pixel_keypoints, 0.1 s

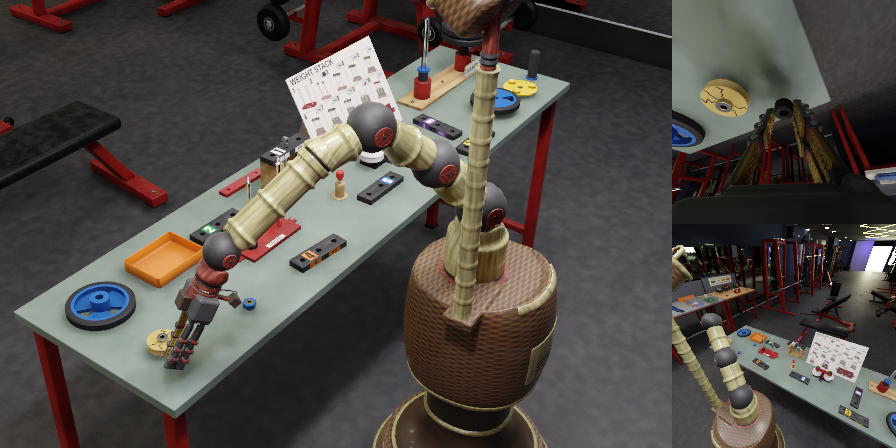R -359 291 2033, -43 84 34, 42 52 -74, 29. Base. Camera 1463, 1 -82 -57

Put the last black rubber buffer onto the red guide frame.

R367594505345647507348665509 B500500500
